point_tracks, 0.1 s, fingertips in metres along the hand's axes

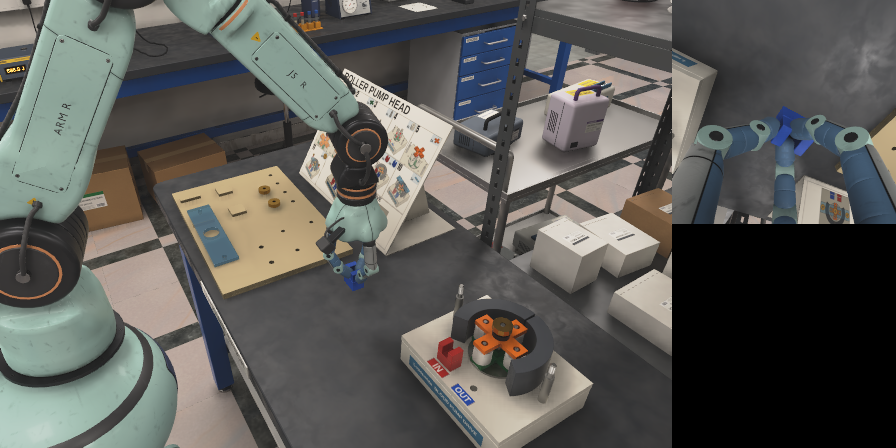R 34 80 856, 2 82 58, -47 -50 72, 9, tips 0 -12 146, 10 8 145, -11 7 145. Base. Camera 691, -3 -82 -58
0: (355.5, 211.2, 0.787)
1: (359.9, 275.6, 0.845)
2: (351.2, 265.7, 0.866)
3 thumb: (0.000, -0.012, 0.146)
4 index: (0.010, 0.008, 0.145)
5 middle: (-0.011, 0.007, 0.145)
base: (0.000, 0.000, 0.000)

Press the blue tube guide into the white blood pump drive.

0: (379.0, 220.9, 0.751)
1: (383.9, 289.3, 0.806)
2: (371.1, 275.5, 0.834)
3 thumb: (0.000, 0.012, 0.130)
4 index: (-0.014, -0.013, 0.123)
5 middle: (0.015, -0.013, 0.122)
